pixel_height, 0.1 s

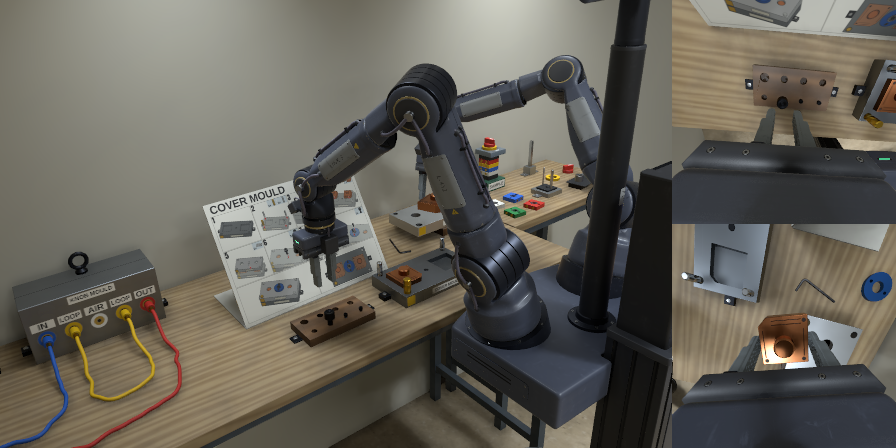R 234 588 1442, -10 99 -13, -79 0 61, 68. L -68 598 1050, 0 100 0, 84 0 55, 25. Base. Camera 732, -3 41 91, 100 7 0

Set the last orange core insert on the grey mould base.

R437202147500459500490 L324277133 B500500500
